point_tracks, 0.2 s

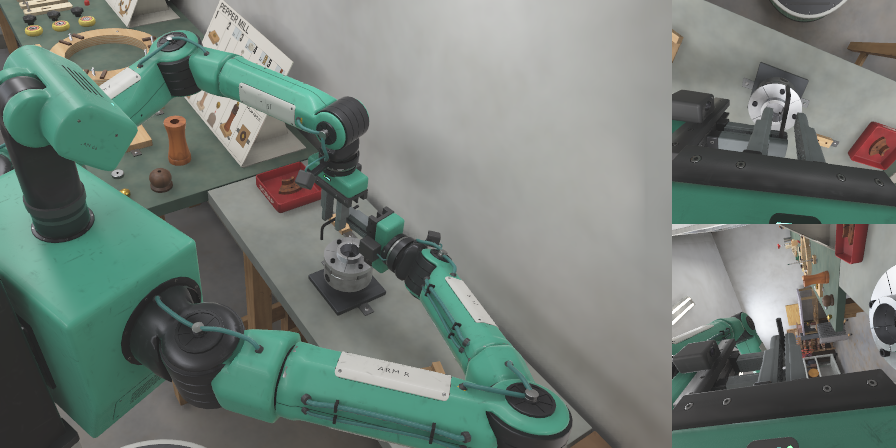R 21 -20 1180, -68 -52 52, -5 74 67, 5. L -4 -11 1163, -6 74 67, -67 -53 53, 26. Base. Camera 1855, 5 -75 -66
0: (392.2, 246.9, 1.117)
1: (346.6, 207.8, 1.172)
2: (345.8, 217.5, 1.188)
10: (337.1, 165.4, 1.083)
11: (324.8, 210.9, 1.175)
12: (341.2, 223.8, 1.151)
base: (0.000, 0.000, 0.000)

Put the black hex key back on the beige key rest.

0: (392.2, 246.9, 1.117)
1: (346.6, 208.6, 1.173)
2: (345.9, 216.7, 1.187)
10: (337.1, 164.8, 1.081)
11: (324.9, 210.4, 1.173)
12: (341.2, 223.3, 1.149)
